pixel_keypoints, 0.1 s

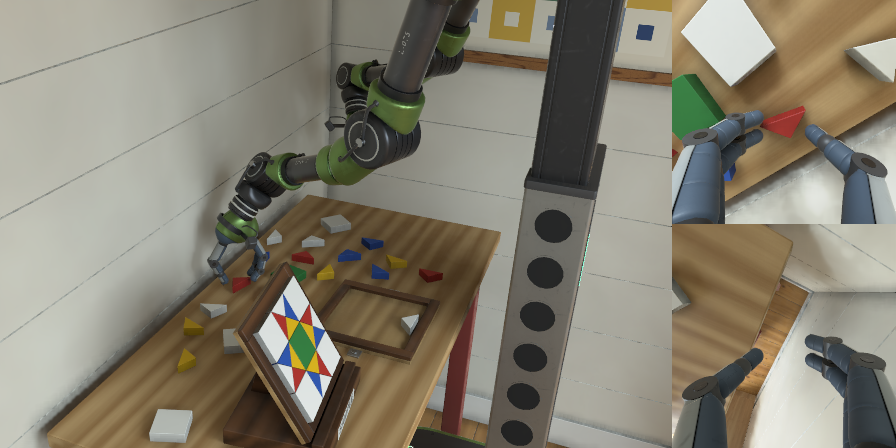R 52 -159 2011, -3 89 45, -14 -44 88, 45, tips 0 -32 146, 12 31 147, -12 31 147. L -210 110 1593, -3 89 45, -91 16 -38, 45, tips 0 32 145, 12 -30 146, -12 -30 146. Base. Camera 846, 3 -89 -45

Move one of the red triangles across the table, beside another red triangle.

R520349500520419498516404502t500500500i500500500m500500500 L401505502393582504412575499t500489500i500511500m500511500
